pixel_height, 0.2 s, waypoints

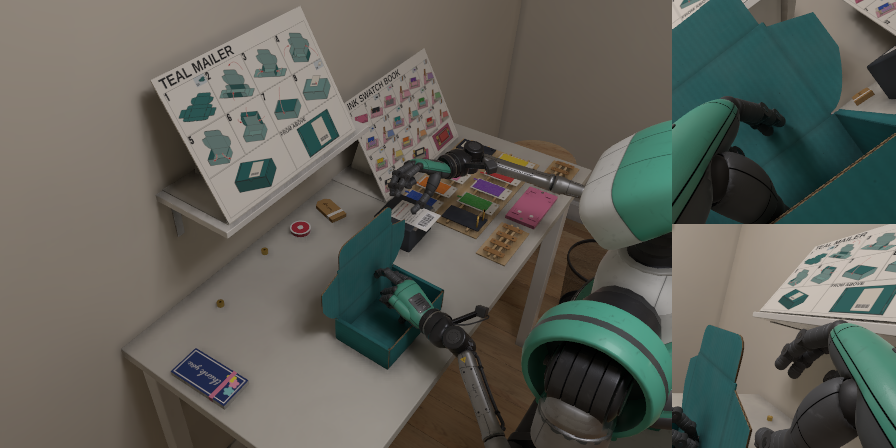R 148 899 1148, -56 53 -63, -65 -76 -6, 56, tips 15 11 124, 24 82 125, 6 82 125, -10 40 66, -21 39 59. L 113 1055 993, -44 68 58, 41 73 -54, 96, tips 14 10 123, 24 -106 124, 6 -106 125, -10 -40 66, -21 -39 59. Base. Camera 1112, -1 64 76, 100 1 0

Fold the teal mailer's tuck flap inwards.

R395209212501500499500t500500500i500500500m500500500r500500501l500500499 L390300045501500502500t503519491i500501500m500500500r500500500l500500500 B500500500
